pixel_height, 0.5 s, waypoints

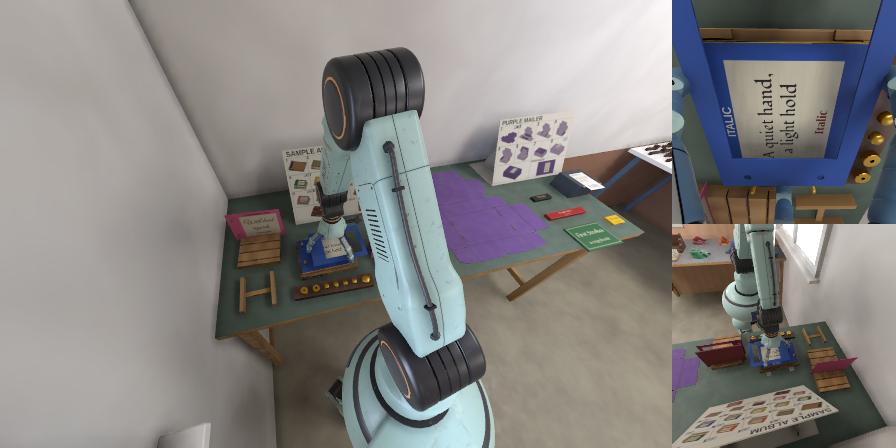R -12 665 465, 1 100 -1, -27 -1 -96, 142, tips 0 -87 143, 79 45 141, -76 43 143. Base. Head -43 50. Camera 731, 0 76 65, 100 0 0

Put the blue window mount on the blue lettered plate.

R324246065500500500500t500505502i496496502m502498501 E501500
